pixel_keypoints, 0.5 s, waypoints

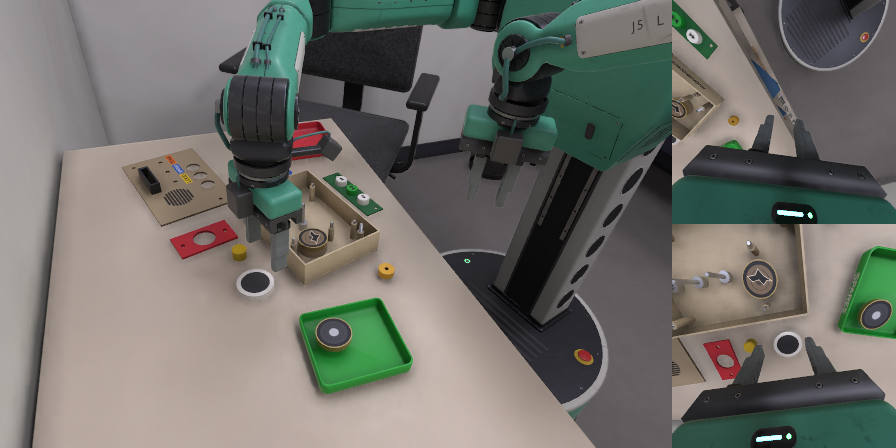R -99 33 646, -7 78 62, 59 53 -60, 61. L 218 -44 663, -6 77 63, 96 22 -17, 30. Base. Camera 506, 6 -77 -63

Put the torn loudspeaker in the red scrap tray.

R479373571461459561491500566 L674340501 B500500500
